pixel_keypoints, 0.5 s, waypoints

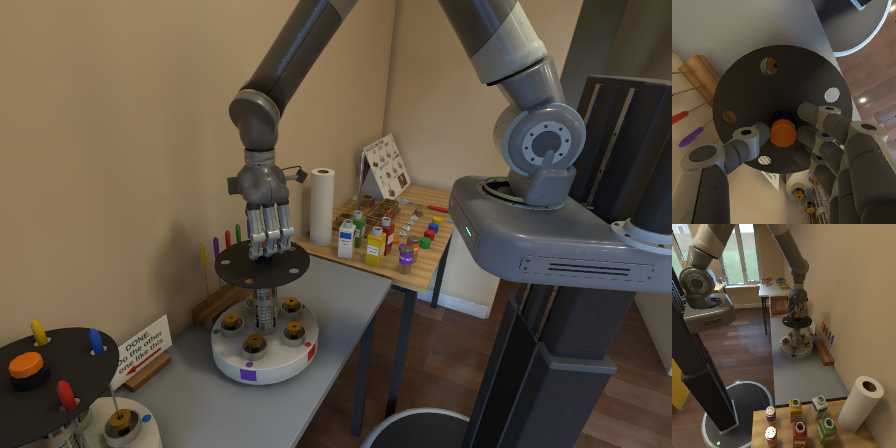R -157 39 781, -5 90 43, 50 39 -77, 32, tips 0 -30 176, 30 24 178, 0 26 178, -30 25 178. Base. Camera 677, 5 -90 -44

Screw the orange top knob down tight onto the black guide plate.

R425448500426520493428531508t500528489i500487495m500482494r500487495 B500500500
